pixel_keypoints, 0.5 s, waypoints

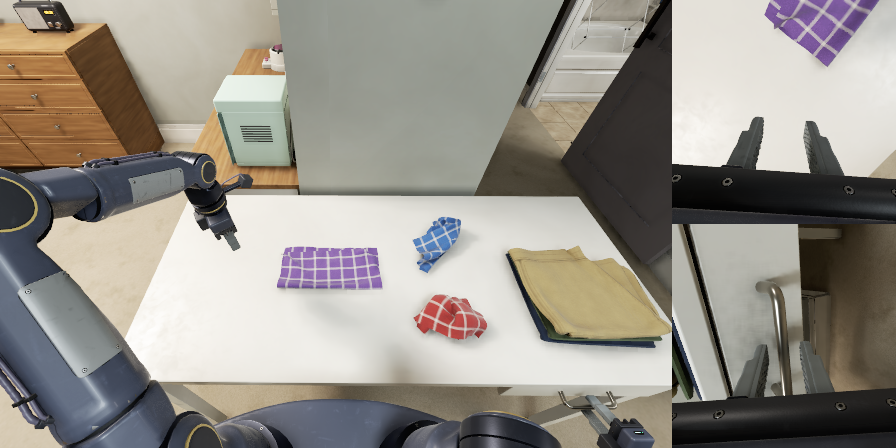R 619 445 746, 1 -33 95, 0 95 33, 31. L -258 36 762, 8 63 78, 49 65 -58, 40. Base. Head 0 49. Camera 1578, 0 -66 -75

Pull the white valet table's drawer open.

R797847500754763503750780497 L377472500399533500392508500
